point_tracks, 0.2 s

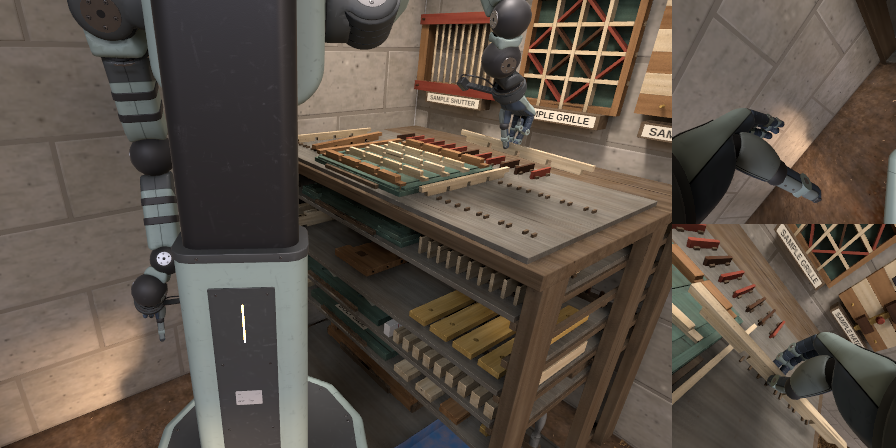R 384 -180 933, -2 91 41, 83 -21 52, 5, tips 12 31 104, 20 49 105, 6 49 105, -8 36 47. L -442 251 1047, -7 89 46, 50 43 -76, 81, tips 13 10 103, 18 -89 104, 3 -89 105, -11 -90 102. Base. Camera 1150, 3 -92 -40
0: (518.7, 85.6, 0.884)
1: (504.3, 142.8, 0.926)
2: (511.3, 141.5, 0.940)
3: (0.012, 0.031, 0.104)
4: (0.020, 0.049, 0.105)
5: (0.006, 0.049, 0.105)
6: (-0.008, 0.036, 0.047)
10: (151.0, 284.3, 0.992)
11: (161.3, 336.5, 1.009)
12: (154.0, 312.0, 1.085)
13: (0.013, 0.010, 0.103)
14: (0.018, -0.089, 0.104)
15: (0.003, -0.089, 0.105)
16: (-0.011, -0.090, 0.102)
base: (0.000, 0.000, 0.000)

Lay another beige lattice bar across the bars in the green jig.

0: (508.7, 84.9, 0.892)
1: (496.2, 141.6, 0.935)
2: (500.5, 140.3, 0.948)
3: (0.014, 0.043, 0.100)
4: (0.019, 0.044, 0.103)
5: (0.005, 0.044, 0.103)
10: (151.1, 284.3, 0.992)
11: (161.3, 336.5, 1.009)
12: (154.1, 312.0, 1.085)
